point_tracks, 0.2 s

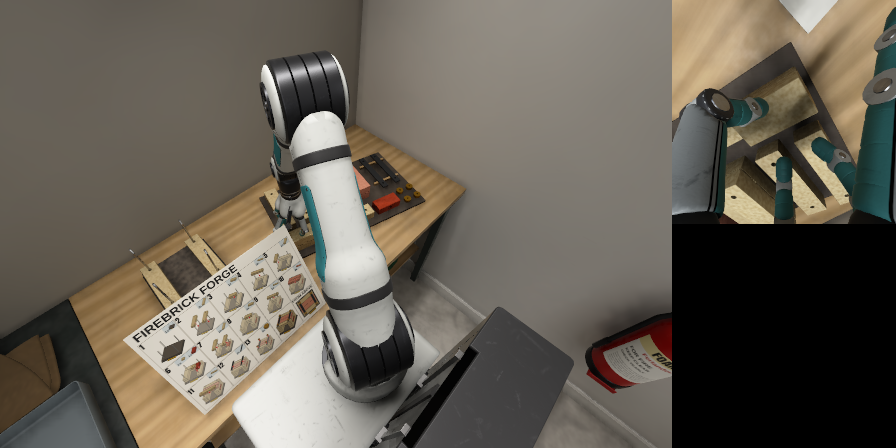R -130 2 990, 0 61 79, -55 -66 50, 58, tips 0 -37 147, 110 -36 131, 22 30 146, -22 30 147, -112 -37 129. Base. Camera 900, 0 -61 -79
0: (291.1, 199.2, 0.895)
1: (301.2, 231.8, 0.970)
2: (289.5, 216.0, 1.010)
3: (0.000, -0.037, 0.147)
4: (0.110, -0.036, 0.131)
5: (0.022, 0.030, 0.146)
6: (-0.022, 0.030, 0.147)
7: (-0.112, -0.037, 0.129)
base: (0.000, 0.000, 0.000)

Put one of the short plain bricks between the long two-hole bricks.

0: (295.8, 200.8, 0.899)
1: (304.7, 233.5, 0.973)
2: (294.5, 217.0, 1.015)
4: (0.113, -0.037, 0.128)
